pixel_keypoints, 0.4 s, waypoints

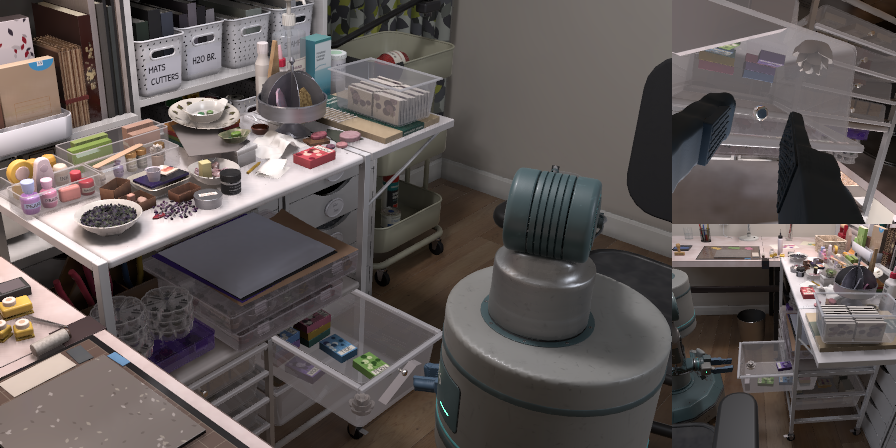R 181 339 1734, -89 -2 46, -44 32 -84, 40. Camera 1185, 2 -89 -45

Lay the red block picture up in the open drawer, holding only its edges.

R628649479588669491573689473
